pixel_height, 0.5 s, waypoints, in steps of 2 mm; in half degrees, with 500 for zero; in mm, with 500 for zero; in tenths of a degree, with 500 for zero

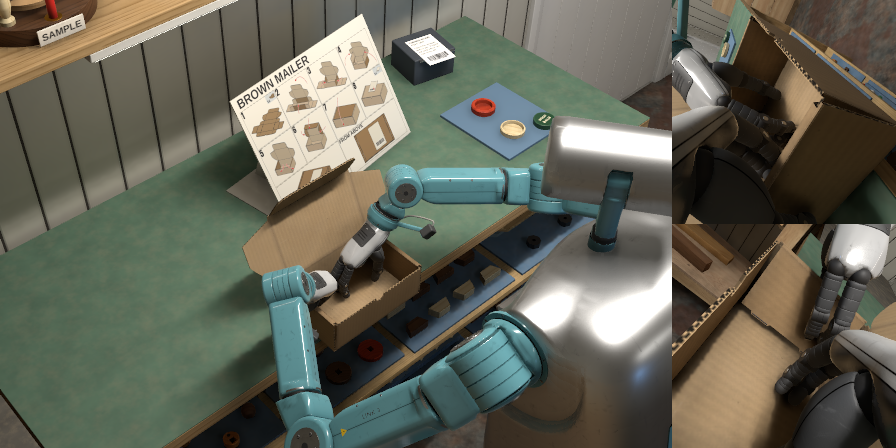R 37 1400 1286, 0 100 1, -85 0 -53, 56, tips 15 12 125, 22 82 125, 4 83 125. L -62 1376 1203, -27 92 28, -69 1 -72, 33, tips 16 -24 124, 21 -72 125, 4 -73 125. Base. Camera 2197, 0 69 72, 100 1 0

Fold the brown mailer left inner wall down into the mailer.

R361288390501500497499t502501500i498500500m500501501 L304308408509499512490t500495500i500507500m500505500 B500500500
